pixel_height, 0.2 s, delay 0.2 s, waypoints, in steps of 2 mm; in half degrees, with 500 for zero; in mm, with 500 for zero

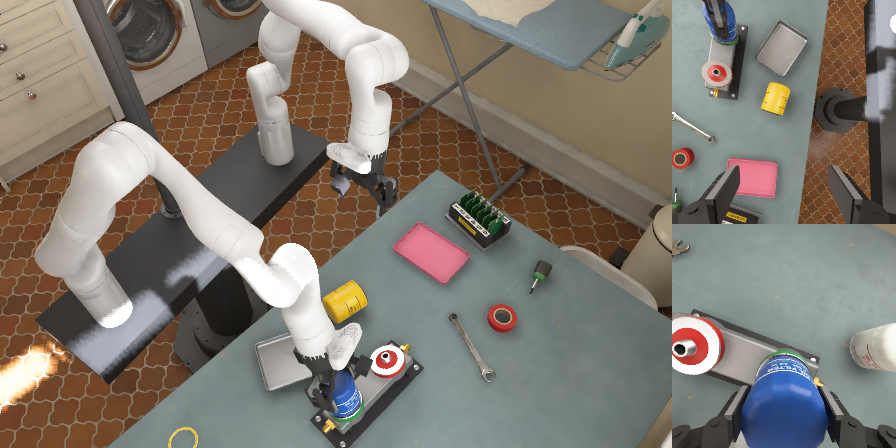R -33 1032 388, 24 94 -25, -42 -13 -90, 68. L 18 866 715, -9 99 -13, -80 1 61, 85. Camera 1960, -3 80 60, 100 4 0

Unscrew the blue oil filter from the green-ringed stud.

R337387463487445514490 L360200547500500500500
